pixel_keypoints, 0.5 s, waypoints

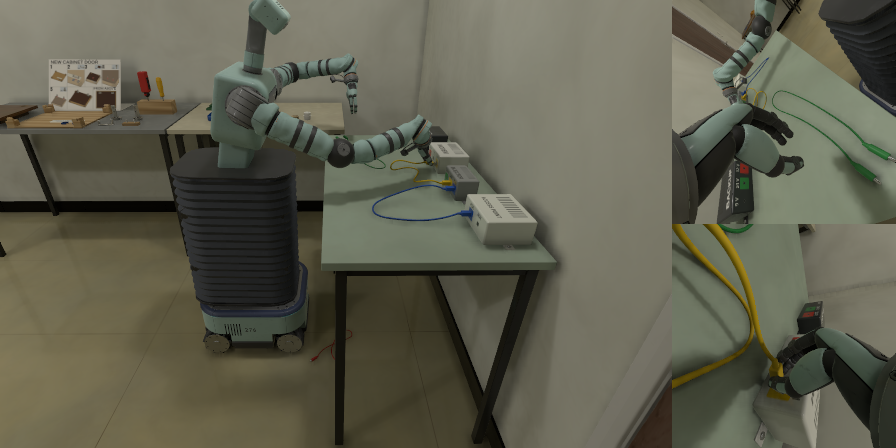R 349 -233 1428, 51 73 47, -2 -53 85, 10, tips 11 27 104, 20 49 105, 5 49 105. L 75 -508 1699, 10 86 51, -16 -49 86, 26, tips 13 -20 105, 20 -59 105, 6 -59 105. Base. Camera 1343, 0 -87 -50

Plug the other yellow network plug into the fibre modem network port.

R575367501589408504589405498t499514496i499494498m500492496 L513287500515327500517331500t500501499i500500500m500500500 B500500500
